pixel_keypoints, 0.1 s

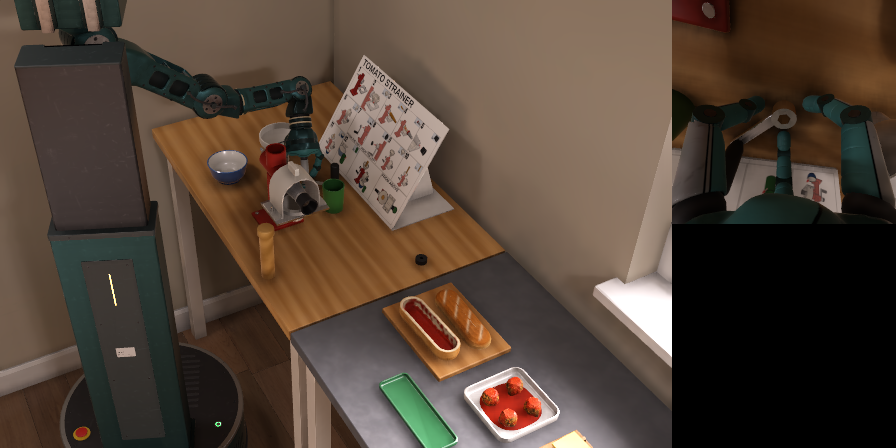R -91 -127 2462, 0 77 63, -17 -62 76, 52, tips 0 -34 152, 30 17 152, -29 17 152. Base. Camera 2335, 0 -78 -63

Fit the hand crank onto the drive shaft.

R465374500468440501464419499t500505500i495497500m504497500 B500500500
